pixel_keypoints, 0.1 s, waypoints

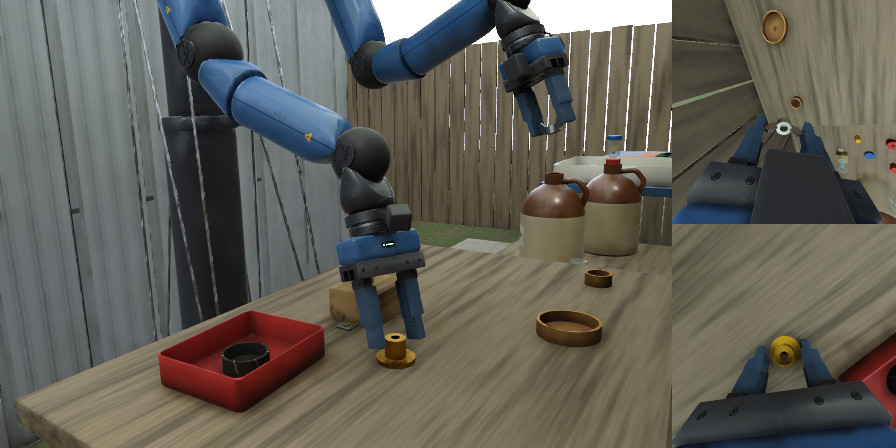R 73 134 663, 19 98 -10, -89 13 -43, 45. L 344 -163 871, 28 96 -9, -39 19 90, 51. Base. Camera 303, -4 -98 -20

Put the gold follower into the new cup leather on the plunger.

R539518501572658493545667509 L689243500699356495727336505 B500500500
